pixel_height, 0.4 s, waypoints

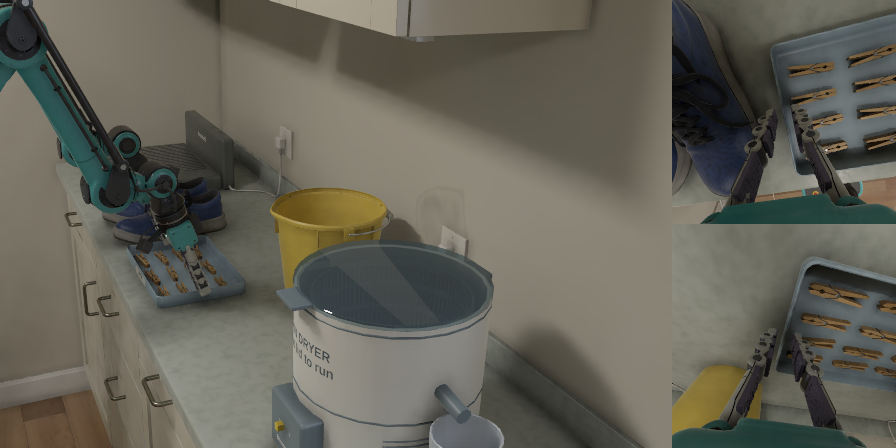R -267 742 1528, 29 95 14, -44 0 90, 22. L -398 741 1795, 29 95 14, 44 0 -90, 22. Camera 787, 1 36 93, 100 -3 0

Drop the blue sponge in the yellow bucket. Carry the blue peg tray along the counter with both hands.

R186250125500500500500 L150205125500500500500
